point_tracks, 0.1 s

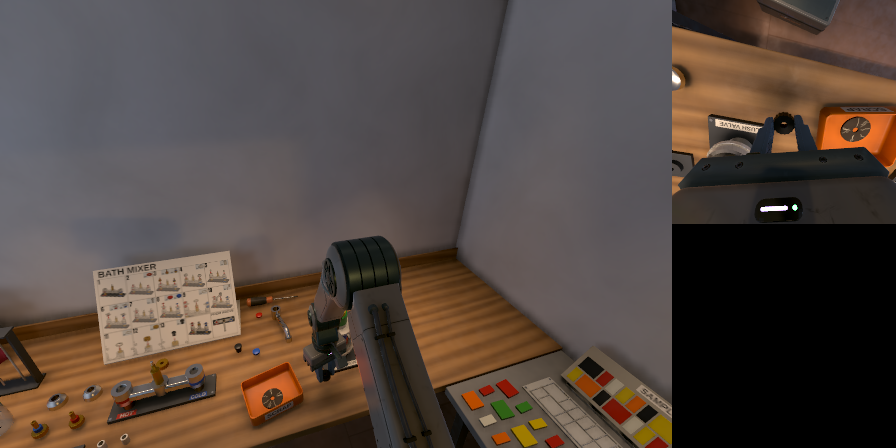R -30 426 851, 0 89 46, -83 26 -50, 28. Base. Camera 838, 0 -89 -45
0: (324.0, 342.9, 0.796)
1: (331.6, 368.3, 0.863)
2: (317.3, 376.9, 0.839)
base: (0.000, 0.000, 0.000)

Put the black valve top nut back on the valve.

0: (324.7, 331.2, 0.786)
1: (328.7, 356.9, 0.856)
2: (321.4, 367.5, 0.825)
